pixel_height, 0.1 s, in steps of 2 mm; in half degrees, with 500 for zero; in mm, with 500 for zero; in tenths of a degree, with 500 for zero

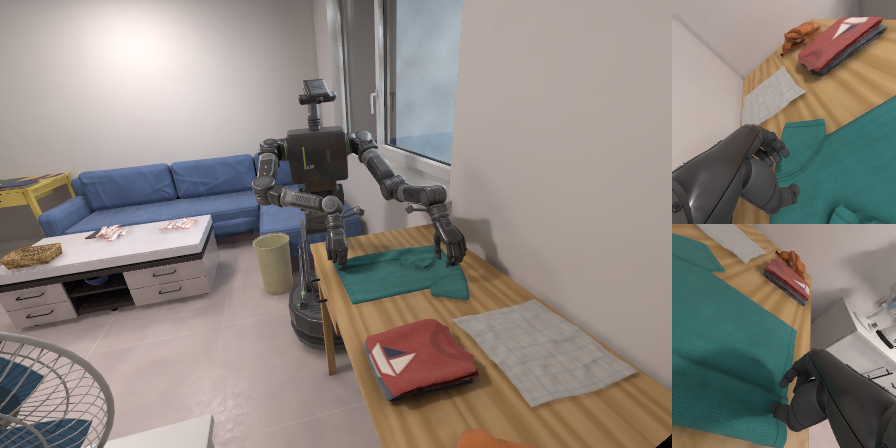R -16 573 970, 0 100 0, 9 0 -100, 12, tips 15 28 125, 15 66 126, 7 44 72, -9 39 62, -21 40 57. L 327 535 900, 0 100 0, -31 0 95, 40, tips 15 -20 124, 21 -74 125, 4 -74 125, -12 -74 122, -28 -77 109. Base. Camera 1362, -3 39 92, 100 7 0

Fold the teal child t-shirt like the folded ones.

R342265394500500500513t500492500i499508500m500500502r500501503l500500502 L443259413500500500501t500500500i500500500r500500500l499500501 B500500500
